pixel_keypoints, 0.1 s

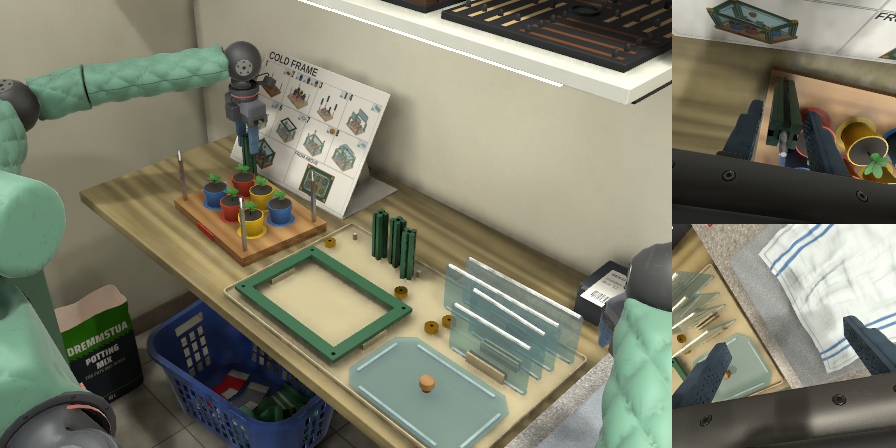R 381 191 933, 15 61 77, 39 68 -62, 110. L -210 -190 1763, 0 84 55, 61 43 -66, 41. Base. Camera 920, 0 -84 -55

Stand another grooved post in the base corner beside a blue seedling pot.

R815652500 L407290488418367488404355488 B500500500
